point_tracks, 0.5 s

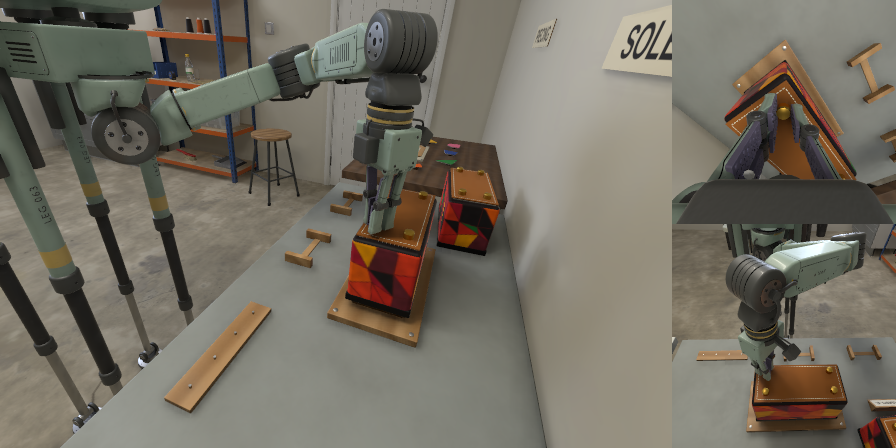R 65 -11 513, -5 87 50, -54 -44 72, 16. Base. Camera 1209, 6 -87 -49
0: (385.0, 142.9, 0.454)
1: (382.3, 220.9, 0.500)
2: (368.4, 211.5, 0.526)
base: (0.000, 0.000, 0.000)

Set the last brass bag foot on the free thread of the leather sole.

0: (384.9, 143.6, 0.455)
1: (370.4, 220.1, 0.503)
2: (380.0, 213.3, 0.525)
